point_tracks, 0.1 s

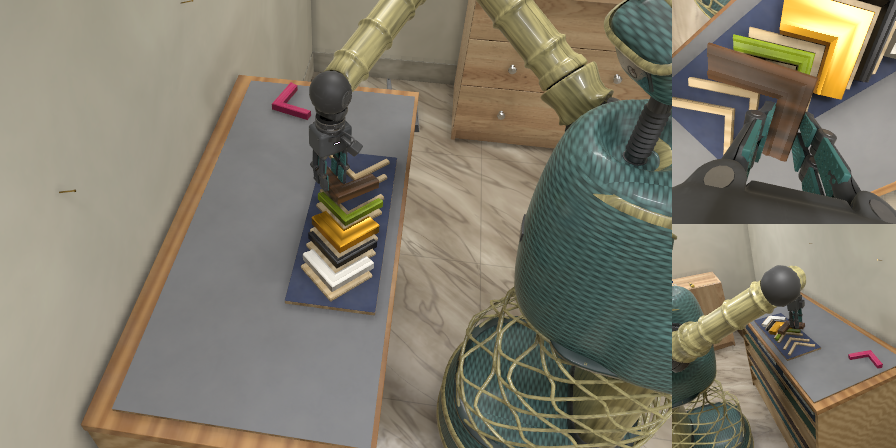R -14 -111 1456, -1 68 74, -86 37 -36, 33. Base. Camera 1102, 0 -67 -74
0: (329.2, 134.0, 1.368)
1: (338.7, 170.8, 1.466)
2: (318.8, 178.7, 1.447)
base: (0.000, 0.000, 0.000)

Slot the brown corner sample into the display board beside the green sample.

0: (335.9, 133.6, 1.394)
1: (338.9, 172.0, 1.486)
2: (331.9, 175.4, 1.478)
